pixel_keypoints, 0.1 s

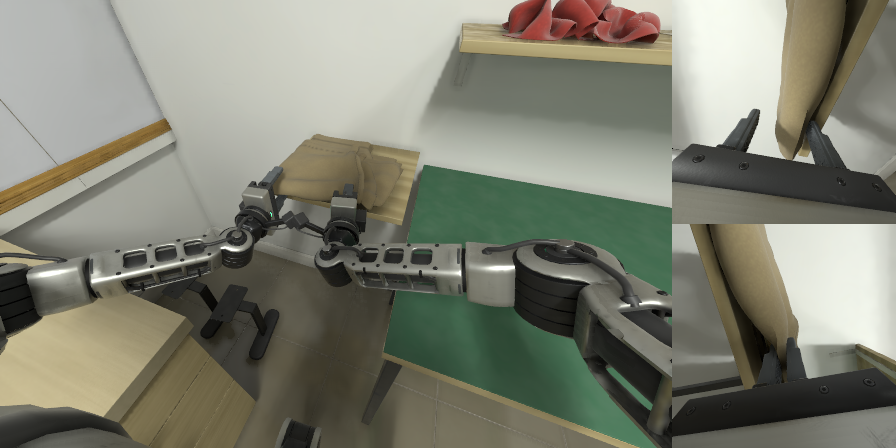R 29 -75 575, 14 -69 71, 0 -72 -69, 8. L -137 -97 607, 23 -68 70, 0 72 70, 65. Base. Head 14 44. Camera 1214, 0 -72 -69

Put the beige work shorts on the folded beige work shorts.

R505504501511456495512445505 L422485504 E499500
